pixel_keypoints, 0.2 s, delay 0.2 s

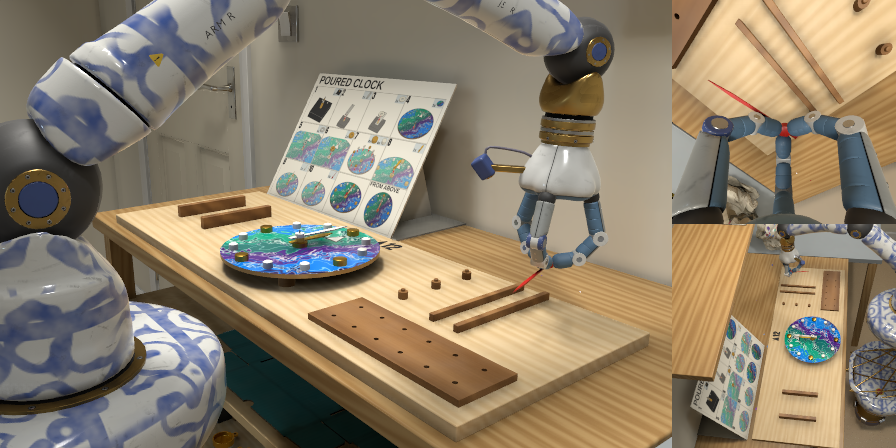R 254 51 802, -6 97 24, 58 -16 80, 9, tips 0 -12 131, 11 7 132, -11 6 132. Base. Camera 355, -1 -96 -28

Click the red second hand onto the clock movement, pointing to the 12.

R642402559636544563631537557t500508495i488493491m512494492 B500500500
